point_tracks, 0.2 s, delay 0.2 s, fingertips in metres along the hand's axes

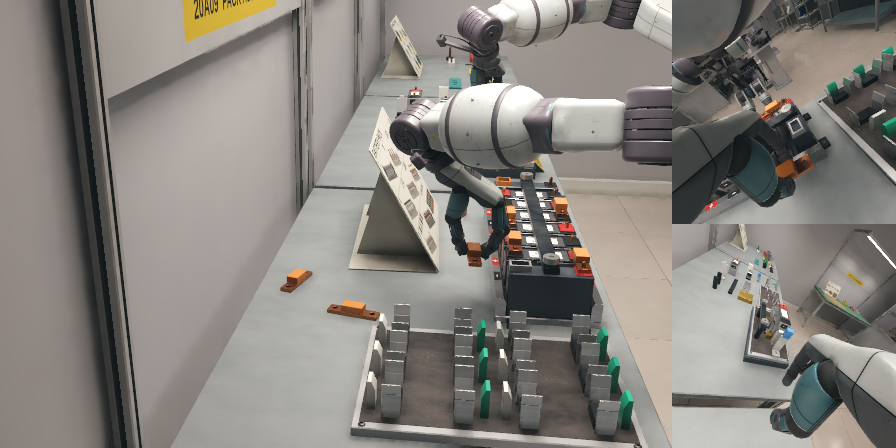R 385 -294 2011, 0 94 35, 54 -29 79, 25, tips 21 26 153, 22 89 154, 8 54 93. L 262 43 1470, -1 94 34, -99 -4 9, 20, tips 22 -38 153, 33 -78 155, 9 -78 154. Base. Camera 660, 0 -94 -35
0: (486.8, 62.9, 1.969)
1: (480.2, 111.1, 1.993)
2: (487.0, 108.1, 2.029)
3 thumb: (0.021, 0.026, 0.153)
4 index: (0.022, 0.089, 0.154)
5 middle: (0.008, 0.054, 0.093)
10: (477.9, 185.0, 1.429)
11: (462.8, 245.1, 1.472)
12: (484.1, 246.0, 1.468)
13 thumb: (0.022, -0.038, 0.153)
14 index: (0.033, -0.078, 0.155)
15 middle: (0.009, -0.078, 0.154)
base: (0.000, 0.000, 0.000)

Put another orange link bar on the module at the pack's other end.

0: (486.9, 63.0, 1.969)
1: (480.3, 111.3, 1.993)
2: (487.1, 108.2, 2.028)
5 middle: (0.009, 0.055, 0.092)
10: (522.4, 132.7, 1.433)
11: (511.0, 195.2, 1.470)
12: (522.6, 194.0, 1.478)
13 thumb: (0.023, -0.054, 0.148)
14 index: (0.033, -0.071, 0.152)
15 middle: (0.008, -0.070, 0.151)
